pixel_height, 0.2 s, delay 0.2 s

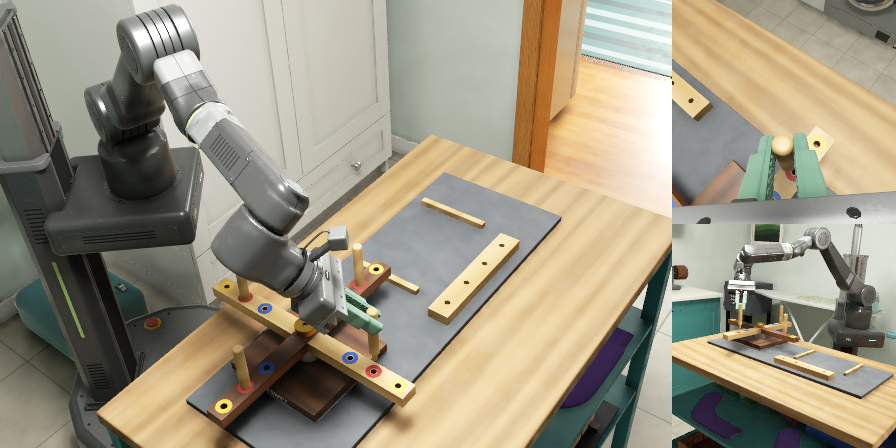R -13 828 803, 68 73 5, 8 0 -100, 15. Camera 1013, -5 63 78, 100 8 0

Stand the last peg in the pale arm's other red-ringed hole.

R366330173500500500485
